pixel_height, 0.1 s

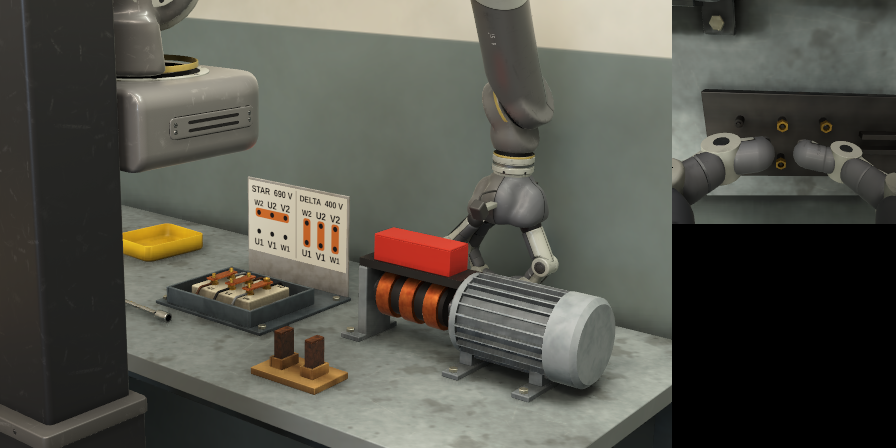R 252 514 1577, -3 100 3, -76 -4 65, 13, tips 0 -19 158, 30 123 159, 0 17 160, -30 125 157. Base. Camera 573, 0 26 97, 100 -1 0

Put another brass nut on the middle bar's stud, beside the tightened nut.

R501293050500499500501t500500500i500503497m500500500r500500500 B500500500
